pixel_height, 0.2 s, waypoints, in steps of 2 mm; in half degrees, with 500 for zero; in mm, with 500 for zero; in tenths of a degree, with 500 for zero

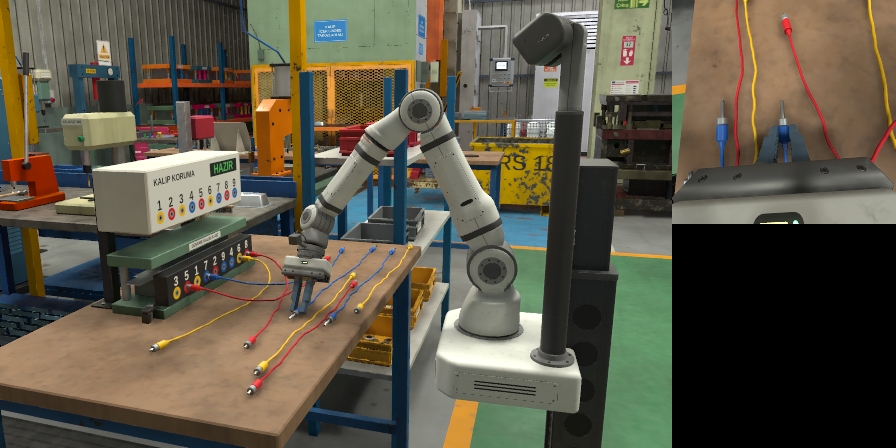R -95 505 1346, -20 84 -51, -93 1 37, 14. Base. Camera 1381, 0 22 98, 100 1 0

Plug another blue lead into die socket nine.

R293286461500509500486 B500500500
